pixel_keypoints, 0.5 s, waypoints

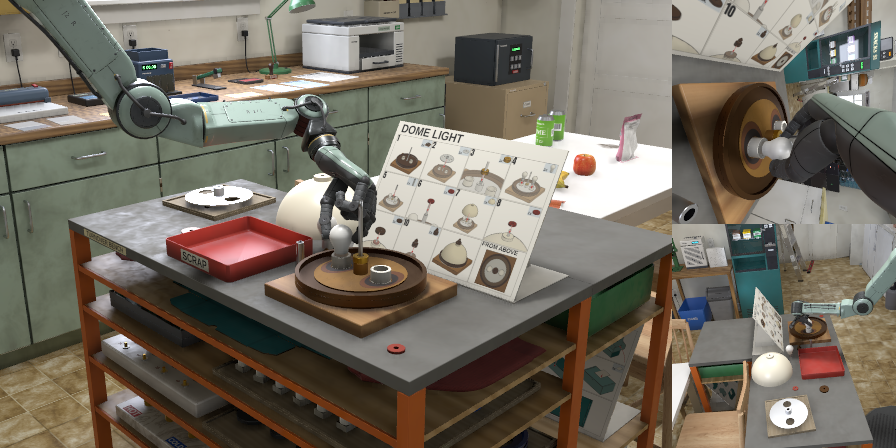R 13 16 1519, -22 93 -29, 93 11 -36, 24, tips 19 26 149, 20 85 150, 8 52 89, -13 48 79. Base. Camera 606, -1 -95 -31

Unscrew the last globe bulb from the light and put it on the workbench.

R504425503498511494512511505t501514497i501488497m500500493r500500494 B500500500
